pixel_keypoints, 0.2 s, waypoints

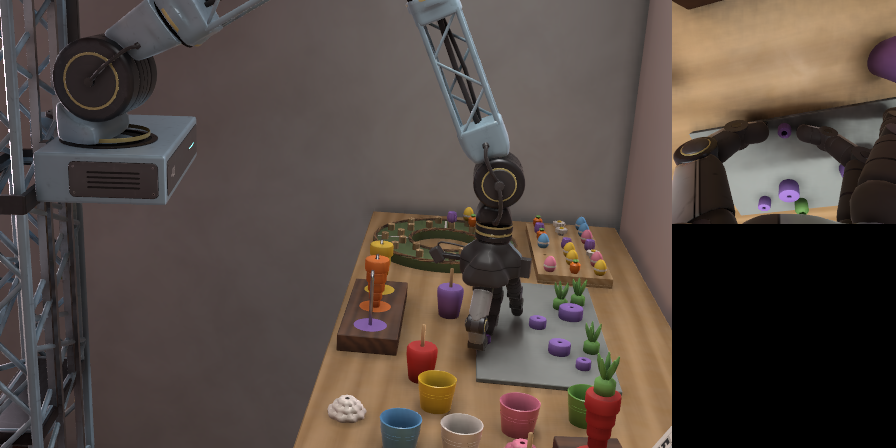R 249 193 1524, -4 96 29, 38 -26 89, 33, tips 0 -31 158, 30 124 157, 0 26 160, -30 125 157. Base. Camera 636, 3 -96 -29

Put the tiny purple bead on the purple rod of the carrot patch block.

R652573501642679503648665498t500503500i500500500m500495500r500500500
